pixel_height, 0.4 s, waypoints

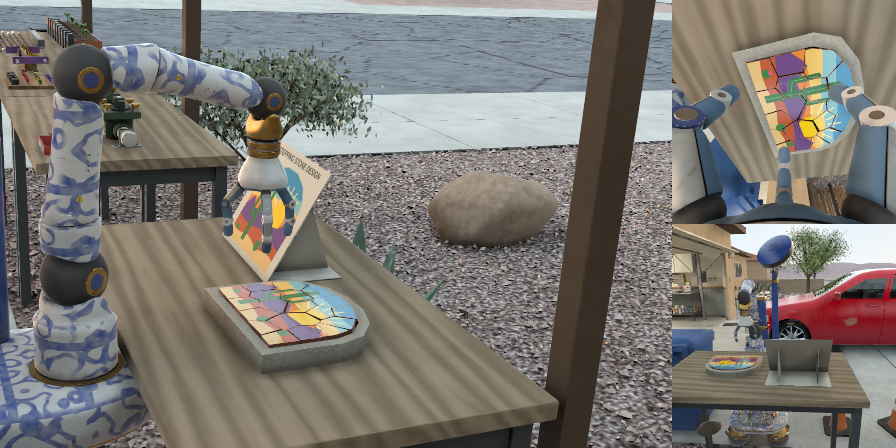R -107 546 1660, 0 100 0, 96 0 -29, 109, tips 0 -63 147, 54 31 147, -54 31 147. Base. Camera 709, 2 30 95, 100 -6 0

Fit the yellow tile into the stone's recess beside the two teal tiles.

R251224173500477500501t500500500i501501500m500500500 B500500500
